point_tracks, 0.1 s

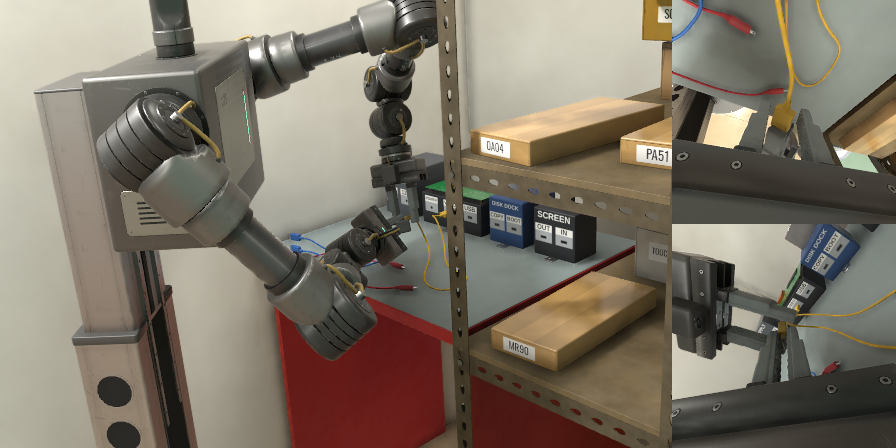R 135 -2 1696, 52 -27 81, 59 80 -11, 9. L 147 -12 1718, 16 99 1, 82 -12 -55, 32. Base. Camera 698, -9 -94 -32
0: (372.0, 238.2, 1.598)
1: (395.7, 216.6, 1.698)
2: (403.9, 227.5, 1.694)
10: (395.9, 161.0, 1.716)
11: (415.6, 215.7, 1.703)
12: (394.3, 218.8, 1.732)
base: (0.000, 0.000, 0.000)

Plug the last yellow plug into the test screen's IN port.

0: (372.3, 238.4, 1.598)
1: (398.8, 217.7, 1.694)
2: (401.3, 226.9, 1.697)
10: (397.8, 161.7, 1.723)
11: (415.7, 216.4, 1.703)
12: (394.4, 219.5, 1.732)
